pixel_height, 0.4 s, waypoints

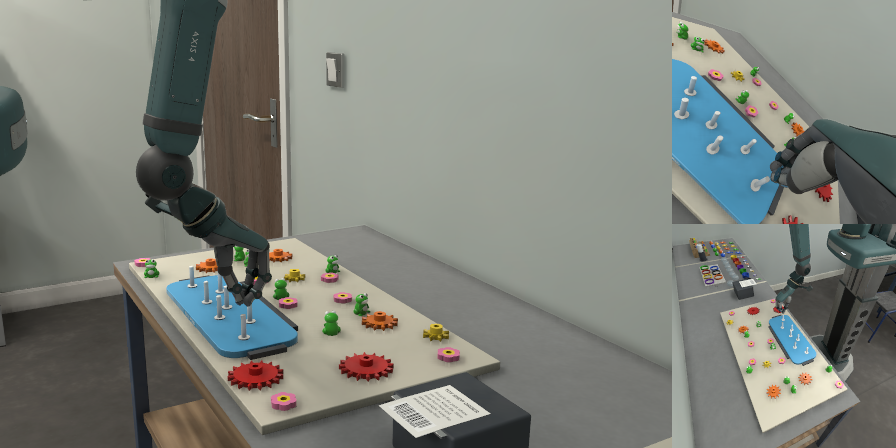R -141 407 1051, 0 100 0, 85 0 52, 0, tips 16 43 124, 23 51 125, 6 50 125. Base. Camera 503, 0 27 96, 100 0 0

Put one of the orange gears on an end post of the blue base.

R252293096500501500500t500496501i501505501m501506501
